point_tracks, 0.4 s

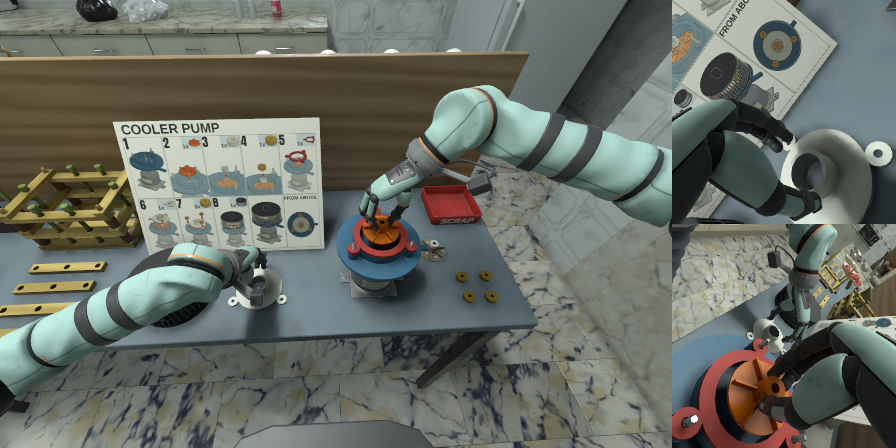R 82 -5 477, -2 67 74, -99 9 -11, 13, tips 12 26 104, 20 52 105, 5 51 105. L -168 112 568, -1 65 76, -13 75 -65, 51, tips 13 -8 105, 20 -71 105, 5 -71 105. Base. Head -2 41. Camera 551, 1 -65 -76
0: (393.6, 163.4, 0.388)
1: (390.8, 219.3, 0.479)
2: (372.3, 221.1, 0.476)
3: (0.012, 0.026, 0.104)
4: (0.020, 0.052, 0.105)
5: (0.005, 0.051, 0.105)
10: (239.6, 242.1, 0.477)
11: (248.7, 292.1, 0.545)
12: (259.7, 262.4, 0.591)
13: (0.013, -0.008, 0.105)
14: (0.020, -0.071, 0.105)
15: (0.005, -0.071, 0.105)
base: (0.000, 0.000, 0.000)
head: (-0.041, 0.717)

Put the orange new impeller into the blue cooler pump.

0: (392.0, 170.7, 0.398)
1: (386.0, 224.4, 0.489)
2: (375.1, 225.4, 0.487)
3: (0.014, 0.043, 0.098)
4: (0.018, 0.043, 0.102)
5: (0.005, 0.044, 0.102)
10: (239.6, 242.1, 0.477)
11: (248.8, 292.0, 0.545)
12: (259.7, 262.4, 0.591)
13: (0.012, -0.007, 0.105)
